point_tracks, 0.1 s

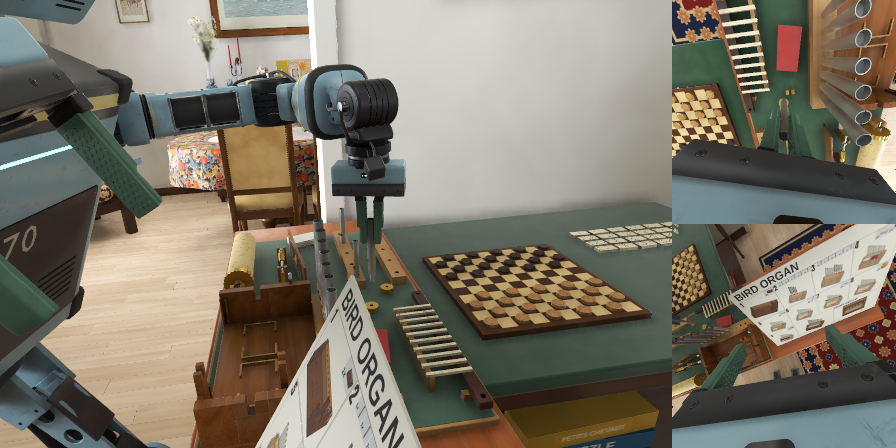R -139 9 247, 54 76 36, -4 46 -89, 110. L 57 18 708, 6 93 36, -98 -2 20, 12. Base. Camera 453, -5 -93 -36
0: (-99.0, 46.9, 0.203)
1: (141.3, 193.2, 0.304)
2: (10.6, 310.5, 0.189)
10: (367.7, 162.1, 0.665)
11: (360.2, 233.8, 0.712)
12: (379.7, 234.3, 0.705)
base: (0.000, 0.000, 0.000)

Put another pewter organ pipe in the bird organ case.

0: (-100.2, 46.5, 0.203)
1: (140.8, 192.8, 0.304)
2: (9.8, 310.1, 0.189)
10: (364.8, 168.5, 0.616)
11: (360.9, 245.9, 0.659)
12: (374.0, 245.7, 0.656)
